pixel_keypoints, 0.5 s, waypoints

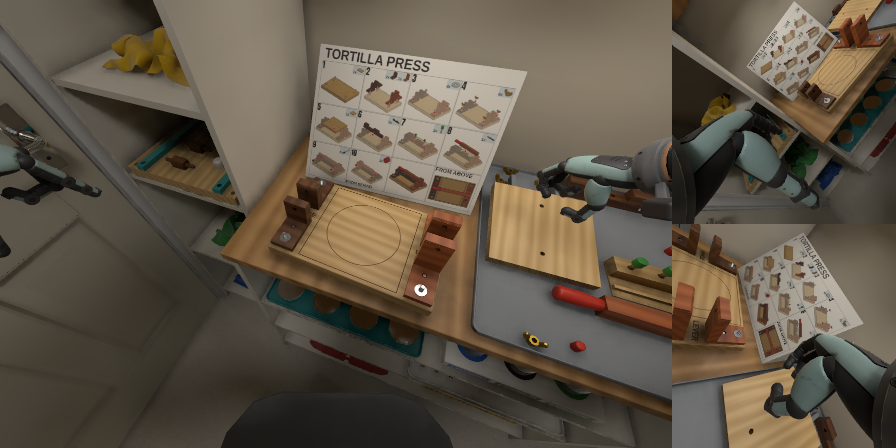R 344 -28 423, 0 60 80, -33 -75 57, 14, tips 14 21 90, 14 58 92, 5 37 62. L -320 -8 299, 0 60 80, -51 69 -52, 60, tips 13 11 103, 13 -88 104, 5 -36 62. Base. Camera 496, 0 -60 -80

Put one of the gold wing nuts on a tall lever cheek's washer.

R783379492728488491709462498t500500500i500500500m500500499 L109341476172531479253454489t500500500i500499500m500500500 B411407479
